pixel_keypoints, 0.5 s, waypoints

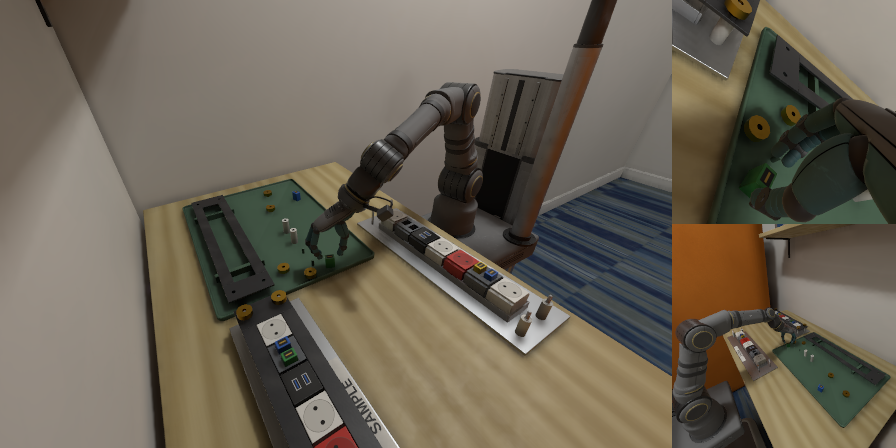R -13 59 654, 3 83 56, -99 10 -9, 31, tips 13 18 105, 17 61 105, 4 62 106. Base. Camera 453, -3 -83 -55

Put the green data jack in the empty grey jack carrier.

R490476513497546510488548514t500509500i500489500m500489500 B500500500
